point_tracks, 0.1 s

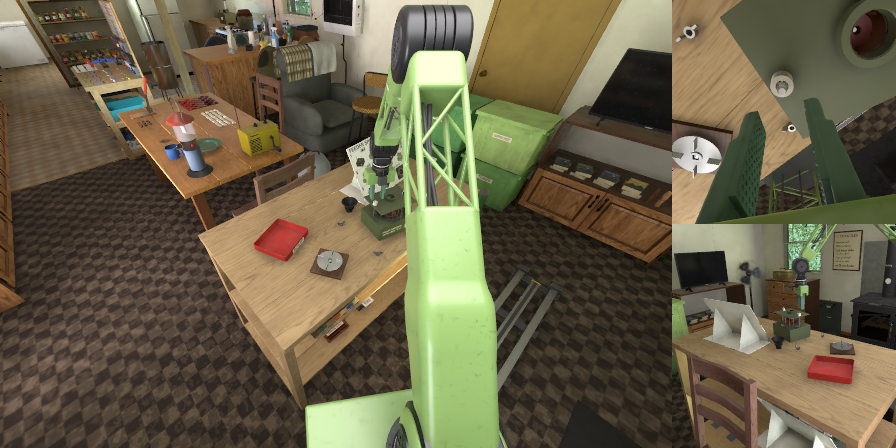R 169 -107 1132, 0 73 68, 98 -14 15, 32. Base. Head -8 43. Camera 892, 0 -73 -68
0: (378.8, 172.3, 1.050)
1: (369.6, 198.0, 1.128)
2: (381.7, 196.4, 1.136)
base: (0.000, 0.000, 0.000)
head: (-0.140, 0.752)

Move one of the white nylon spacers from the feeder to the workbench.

0: (377.8, 173.0, 1.067)
1: (368.9, 198.2, 1.145)
2: (380.7, 196.5, 1.153)
head: (-0.142, 0.751)
